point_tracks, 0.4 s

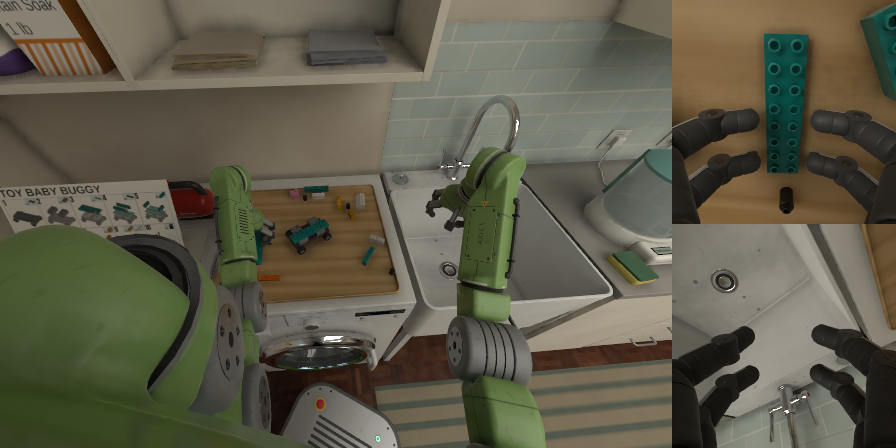R 308 -29 692, 8 26 96, -86 -48 19, 44, tips 18 -30 146, 18 30 146, -18 30 146, -18 -30 146. L -257 59 799, 1 64 77, -99 11 -8, 35, tips 19 26 131, 18 -25 130, -18 -25 130, -18 25 131. Base. Camera 680, 0 -64 -77
0: (463.0, 197.4, 0.576)
1: (455.7, 218.0, 0.686)
2: (434.2, 207.3, 0.698)
3: (0.018, -0.030, 0.146)
4: (0.018, 0.030, 0.146)
5: (-0.018, 0.030, 0.146)
6: (-0.018, -0.030, 0.146)
10: (244.9, 216.6, 0.707)
11: (246.9, 242.1, 0.797)
12: (264.1, 240.2, 0.801)
13: (0.019, 0.026, 0.131)
14: (0.018, -0.025, 0.130)
15: (-0.018, -0.025, 0.130)
16: (-0.018, 0.025, 0.131)
base: (0.000, 0.000, 0.000)

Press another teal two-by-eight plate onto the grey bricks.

0: (463.1, 197.4, 0.576)
1: (455.8, 218.0, 0.686)
2: (434.1, 207.3, 0.698)
4: (0.018, 0.031, 0.146)
5: (-0.018, 0.031, 0.146)
6: (-0.018, -0.031, 0.146)
10: (246.2, 220.3, 0.718)
11: (248.0, 245.0, 0.808)
12: (264.9, 243.1, 0.812)
13: (0.019, 0.026, 0.130)
